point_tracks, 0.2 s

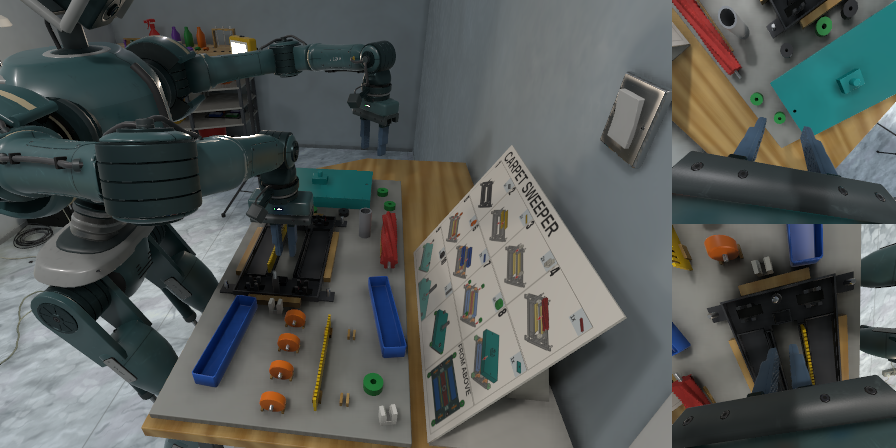R -99 48 776, 1 83 56, -99 -6 10, 16. L 93 -192 976, 0 83 55, -62 -43 66, 49. Base. Camera 543, 0 -83 -55
0: (279.6, 194.6, 0.709)
1: (293.8, 248.1, 0.774)
2: (276.1, 246.9, 0.777)
10: (374.8, 96.9, 0.909)
11: (363.1, 141.6, 0.998)
12: (381.9, 150.1, 0.953)
base: (0.000, 0.000, 0.000)

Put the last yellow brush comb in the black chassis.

0: (287.8, 209.2, 0.669)
1: (301.9, 264.5, 0.733)
2: (283.2, 263.2, 0.737)
10: (374.8, 96.9, 0.909)
11: (363.0, 141.6, 0.998)
12: (381.9, 150.0, 0.953)
